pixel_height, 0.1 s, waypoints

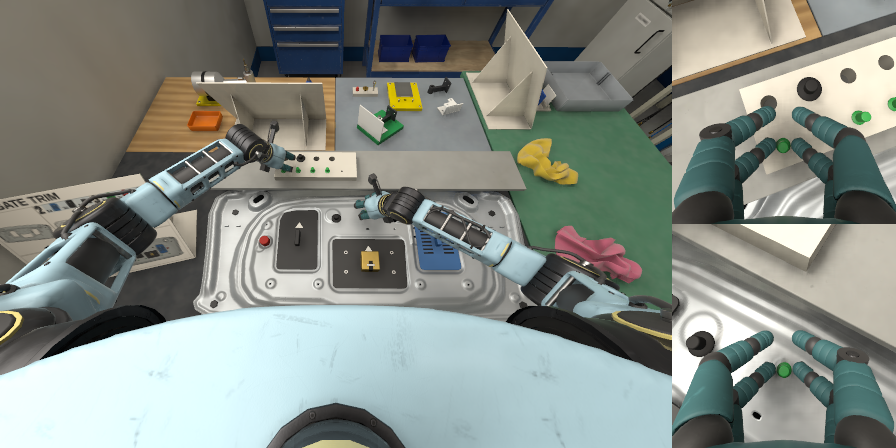R 98 629 370, -29 82 49, 86 0 50, 17, tips 19 -17 131, 19 16 131, -19 17 131, -19 -17 131. L -173 583 510, 18 85 50, 94 0 -35, 15, tips 18 15 131, 19 -16 131, -19 -16 131, -19 16 131. Base. Head 0 64. Camera 634, 0 90 43, 100 0 0

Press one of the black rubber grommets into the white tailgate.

R365204005500499500507t500497500i500505500m500505500r500495500 L283161047500501500491t500495500i500505500m500505500r500495500 B499501500 E501499
